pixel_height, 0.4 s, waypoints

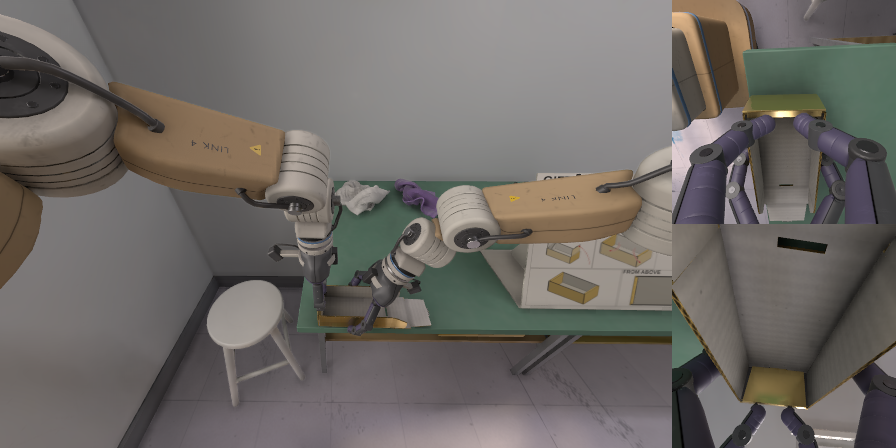R 33 454 281, -50 86 3, 4 5 -100, 72, tips 0 -46 146, 0 43 147. L -30 408 284, 3 100 0, 1 0 100, 15, tips 0 16 146, 0 -15 146. Base. Camera 467, 0 61 79, 100 0 0

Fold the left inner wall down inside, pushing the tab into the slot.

R350308013500500500486t500504500i500493500 L321297051500500500492t500496499i500507498 B499500500
